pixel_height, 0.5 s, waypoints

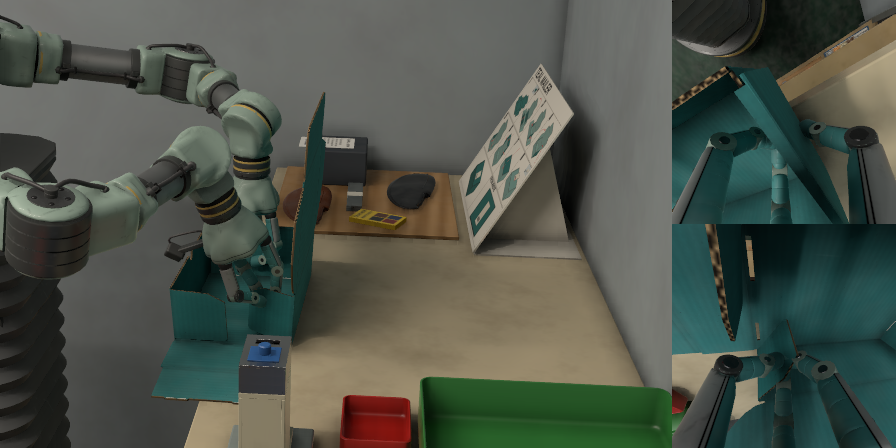R -85 644 1474, 37 91 17, 46 -34 82, 0, tips 0 -8 141, 3 3 147, -6 3 147. L -118 680 1704, 1 100 0, 7 0 100, 18, tips 0 27 143, 7 -10 137, -7 -10 137. Base. Camera 707, 1 34 94, 100 -3 0

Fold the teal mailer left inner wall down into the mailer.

R263297062500500500537t500519488i466481467m534479466 L252258028500500500482t500473489i488513492m512513493 B500500500
